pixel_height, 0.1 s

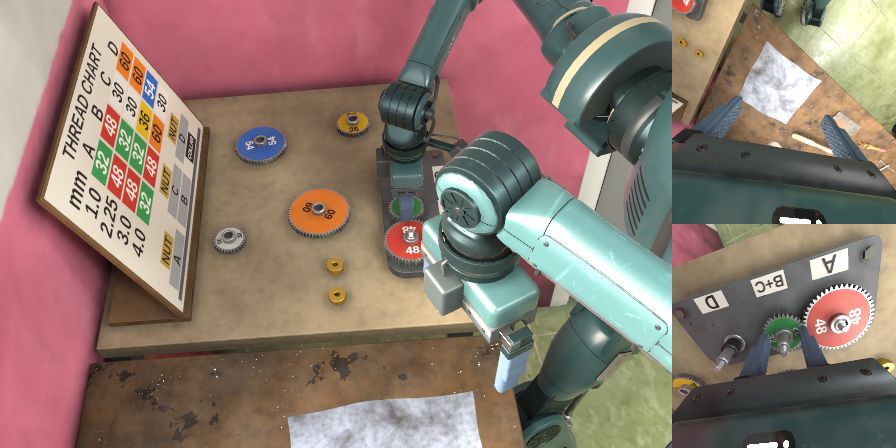R 45 937 821, 0 100 1, -1 1 -100, 40. L 83 630 385, 0 100 0, 45 0 -89, 110. Base. Camera 979, -6 77 64, 100 7 0

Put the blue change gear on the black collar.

R405198049500501500500 L469329349
